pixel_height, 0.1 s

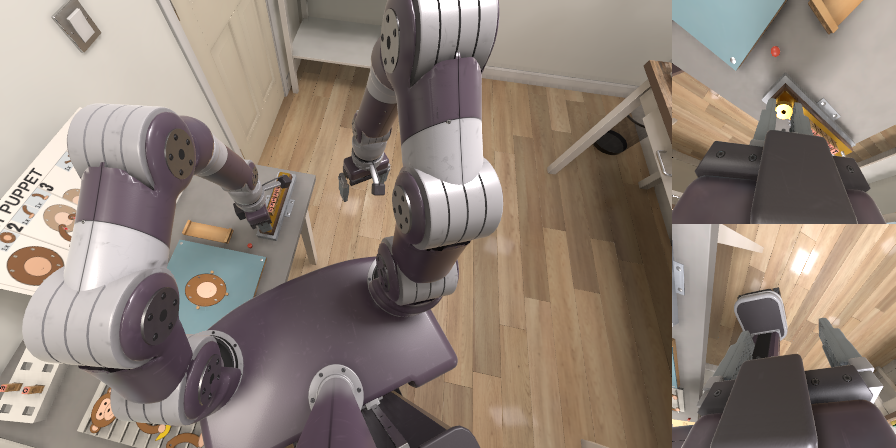R 69 637 396, 0 100 0, 92 0 40, 94. L -195 699 324, 0 100 0, -37 0 93, 23. Base. Camera 762, 0 91 42, 100 0 0

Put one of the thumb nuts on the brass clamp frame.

R361187124500500500500 L263222062500555500477 B500500500
